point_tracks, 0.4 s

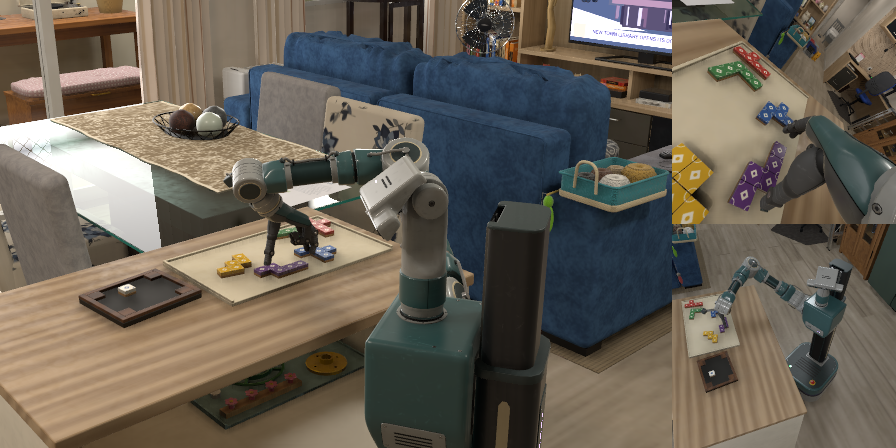R -104 65 1913, 1 94 35, 78 -23 59, 96, tips 15 -10 124, 24 104 125, 6 105 126, -10 40 66, -21 39 59. Base. Camera 788, 0 -94 -35
0: (286.4, 201.3, 1.871)
1: (266.4, 259.2, 1.879)
2: (308.8, 246.2, 1.947)
3: (0.015, -0.010, 0.124)
4: (0.024, 0.104, 0.125)
5: (0.006, 0.105, 0.126)
6: (-0.010, 0.040, 0.066)
7: (-0.021, 0.039, 0.059)
base: (0.000, 0.000, 0.000)

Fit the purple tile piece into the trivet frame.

0: (285.8, 207.8, 1.872)
1: (265.3, 265.5, 1.880)
2: (307.5, 252.5, 1.949)
3: (0.015, -0.011, 0.124)
